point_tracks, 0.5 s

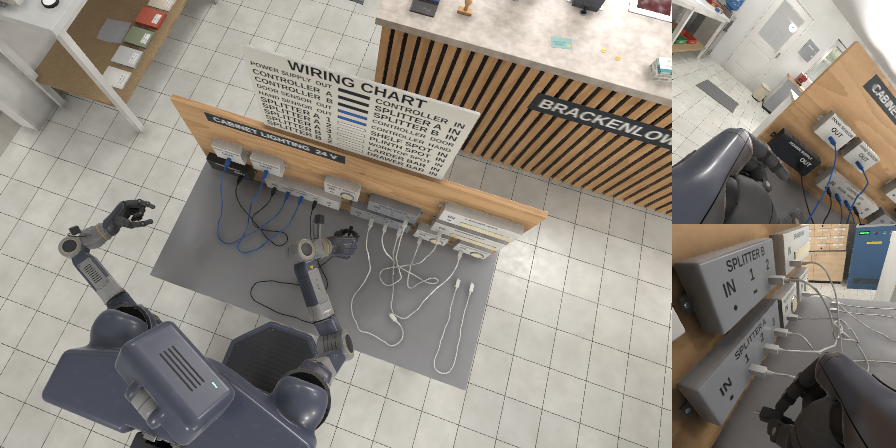R 45 29 1377, 19 -34 92, 96 28 -9, 1, tips 16 36 124, 16 59 125, 7 45 63, -10 43 56, -22 42 51. L -588 -32 1295, 99 3 14, 2 95 -31, 19, tips 15 -23 124, 15 -71 125, 7 -43 74, -10 -40 66, -22 -39 59. Base. Camera 1402, 0 -31 -95
0: (342.4, 245.7, 1.266)
1: (345.5, 230.7, 1.377)
2: (351.4, 232.5, 1.376)
3: (0.016, 0.036, 0.124)
4: (0.016, 0.059, 0.125)
5: (0.007, 0.045, 0.063)
6: (-0.010, 0.043, 0.056)
7: (-0.022, 0.042, 0.051)
10: (108.0, 211.7, 1.278)
11: (147.8, 218.9, 1.289)
12: (149.4, 207.1, 1.301)
13: (0.015, -0.023, 0.124)
14: (0.015, -0.071, 0.125)
15: (0.007, -0.043, 0.074)
16: (-0.010, -0.040, 0.066)
17: (-0.022, -0.039, 0.059)
base: (0.000, 0.000, 0.000)

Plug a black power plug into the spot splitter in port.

0: (347.2, 237.9, 1.275)
1: (351.0, 223.9, 1.387)
2: (356.6, 225.8, 1.385)
3: (0.017, 0.047, 0.119)
4: (0.018, 0.048, 0.121)
5: (0.007, 0.046, 0.062)
6: (-0.011, 0.043, 0.056)
7: (-0.022, 0.042, 0.050)
10: (108.0, 211.8, 1.278)
11: (147.7, 219.0, 1.289)
12: (149.3, 207.2, 1.301)
17: (-0.022, -0.039, 0.058)
